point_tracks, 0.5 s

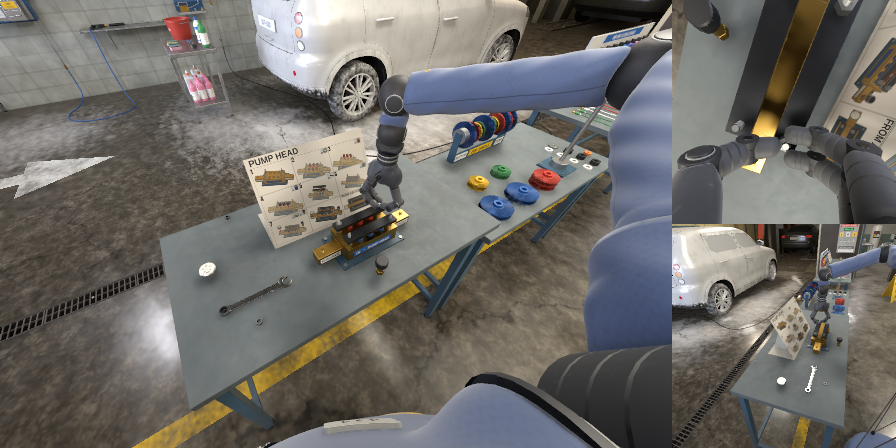R 148 -62 877, 0 69 72, -76 -47 45, 3, tips 0 -15 158, 15 10 161, -15 11 160. Base. Head -15 46. Camera 695, 0 -69 -72
0: (383.4, 175.7, 0.790)
1: (381.4, 206.3, 0.872)
2: (375.8, 203.3, 0.882)
3: (0.000, -0.015, 0.158)
4: (0.015, 0.010, 0.161)
5: (-0.015, 0.011, 0.160)
base: (0.000, 0.000, 0.000)
head: (-0.261, 0.805)

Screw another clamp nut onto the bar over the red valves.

0: (383.0, 175.9, 0.791)
1: (378.6, 207.0, 0.871)
2: (377.9, 203.0, 0.884)
3: (0.000, -0.011, 0.156)
4: (0.015, 0.006, 0.159)
5: (-0.015, 0.007, 0.158)
